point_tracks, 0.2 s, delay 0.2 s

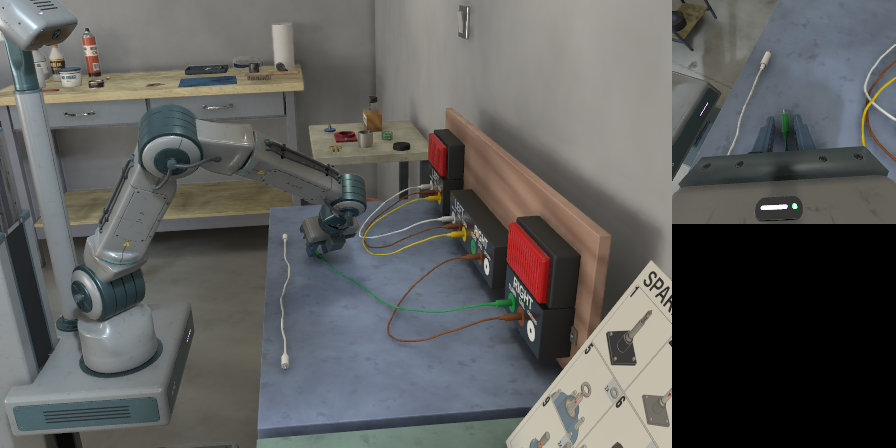R -39 55 1401, -28 48 83, 89 -19 41, 26. Base. Camera 589, -4 -93 -37
0: (331.9, 221.5, 1.301)
1: (307.7, 250.2, 1.392)
2: (326.4, 245.8, 1.410)
base: (0.000, 0.000, 0.000)

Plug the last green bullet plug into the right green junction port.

0: (332.0, 223.0, 1.303)
1: (308.0, 251.8, 1.393)
2: (326.7, 247.4, 1.412)
